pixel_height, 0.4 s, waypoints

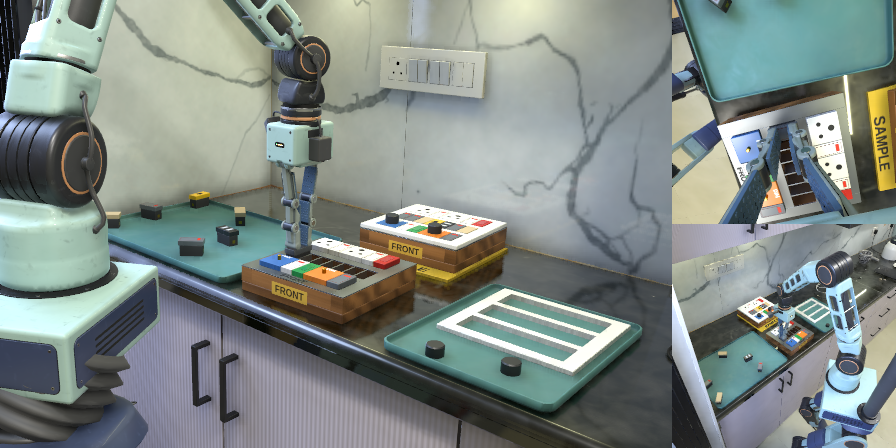R -50 344 1113, 0 100 0, 62 0 79, 14. Base. Camera 421, 1 28 96, 100 -3 0

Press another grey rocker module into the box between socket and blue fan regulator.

R298245057500500500500 B500500500
